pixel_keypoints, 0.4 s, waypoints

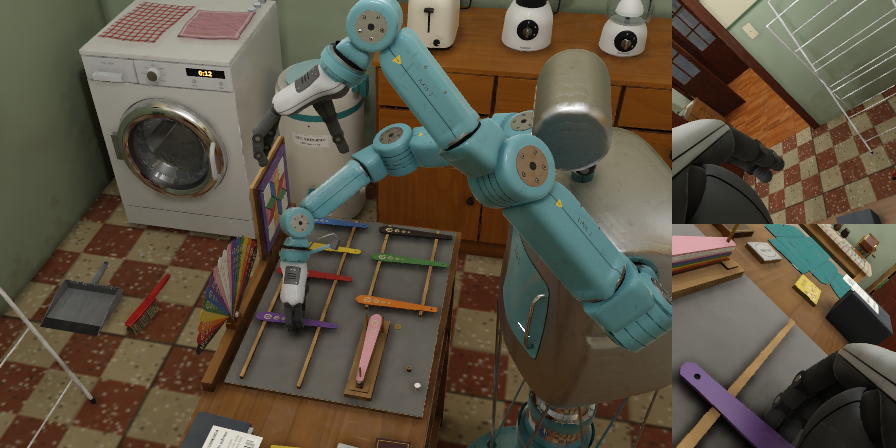R -83 215 1637, 5 79 60, -21 60 -77, 19, tips 15 29 125, 24 63 125, 6 63 126. L -48 -108 1064, 4 77 63, 99 -11 7, 96, tips 15 12 123, 21 -106 124, 4 -106 125. Base. Camera 1225, -4 -77 -63

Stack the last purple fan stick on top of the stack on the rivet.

R457572492463627489460637496t500504499i500498500m500498499 L461278500505383500427394500 B500500500
